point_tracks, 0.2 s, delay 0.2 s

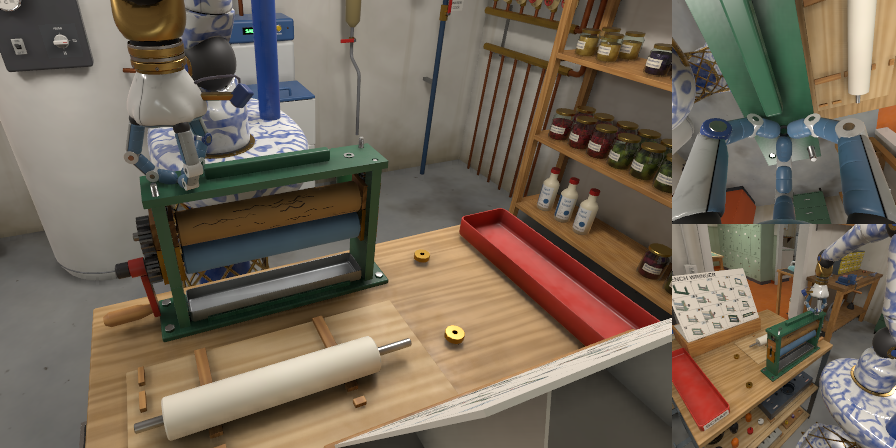R -205 -55 598, -2 84 55, -39 50 -78, 10, tips 0 -14 132, 11 6 132, -11 6 132. Base. Camera 519, 2 -84 -54
0: (164.0, 91.8, 0.533)
1: (188.3, 176.7, 0.610)
2: (173.6, 186.3, 0.586)
3: (0.000, -0.014, 0.132)
4: (0.011, 0.006, 0.132)
5: (-0.011, 0.006, 0.132)
base: (0.000, 0.000, 0.000)

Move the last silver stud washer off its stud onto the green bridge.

0: (164.0, 92.2, 0.533)
1: (190.5, 175.7, 0.614)
2: (171.3, 188.2, 0.583)
3: (0.000, -0.019, 0.132)
4: (0.016, 0.009, 0.132)
5: (-0.015, 0.010, 0.132)
